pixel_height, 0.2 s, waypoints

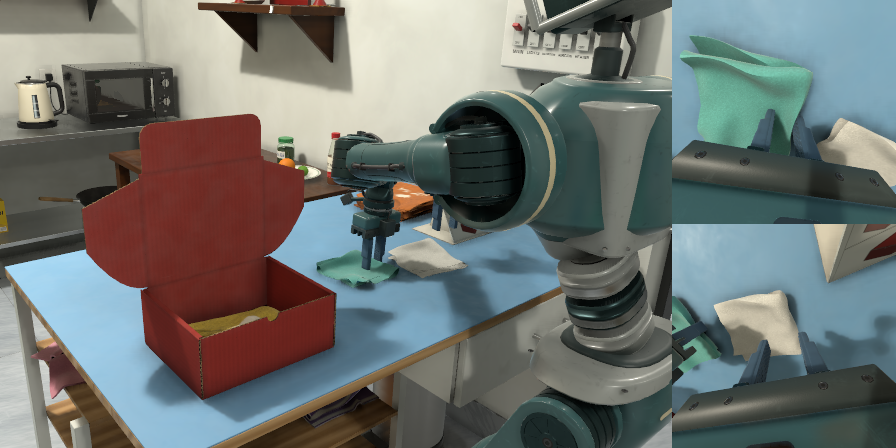R 272 481 1379, -3 100 -2, 87 4 50, 40. L 99 556 1311, -5 100 -3, 75 6 66, 26. Base. Camera 570, 1 33 94, 100 -3 0

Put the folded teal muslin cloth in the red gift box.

R444223089 L369263011500500501474 B500500500
